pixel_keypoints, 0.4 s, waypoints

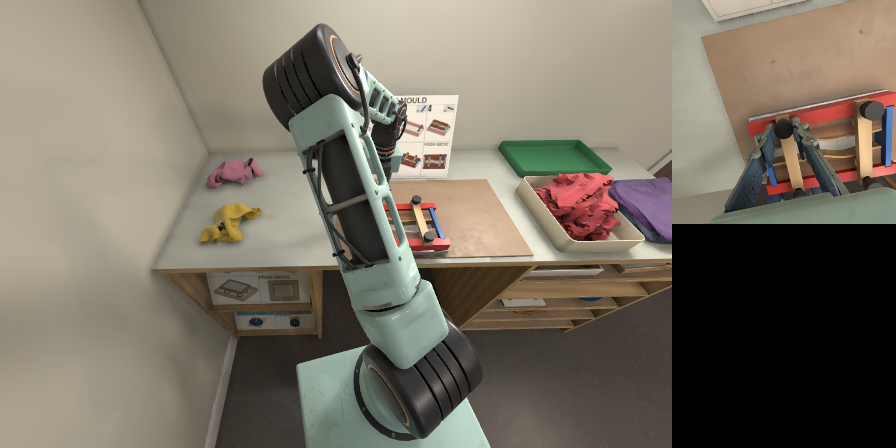R 126 -84 809, 0 63 77, 100 -7 6, 28. Base. Camera 670, 0 -64 -77

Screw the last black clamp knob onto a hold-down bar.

R542415501531459504544461498
